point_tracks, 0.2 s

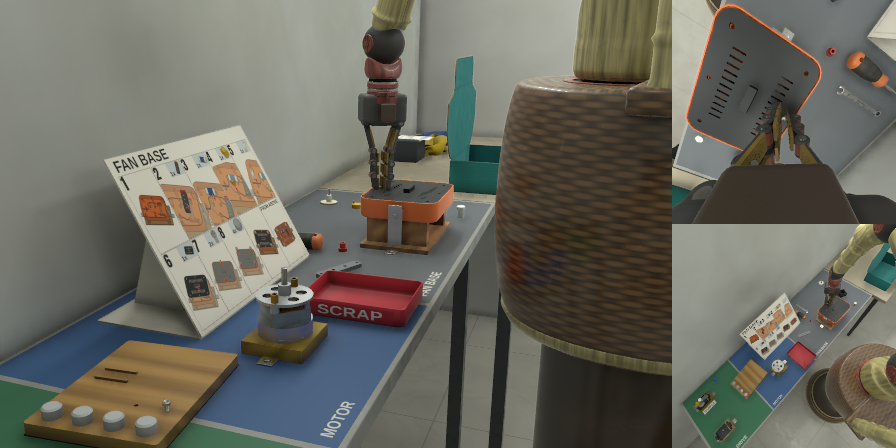R 93 -92 1424, -1 96 27, -98 5 -21, 7. Base. Camera 414, 0 -96 -27
0: (380.9, 121.8, 1.391)
1: (385.7, 179.0, 1.427)
2: (373.1, 179.5, 1.421)
base: (0.000, 0.000, 0.000)

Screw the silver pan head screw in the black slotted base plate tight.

0: (380.6, 122.3, 1.391)
1: (383.9, 179.6, 1.425)
2: (374.5, 179.8, 1.422)
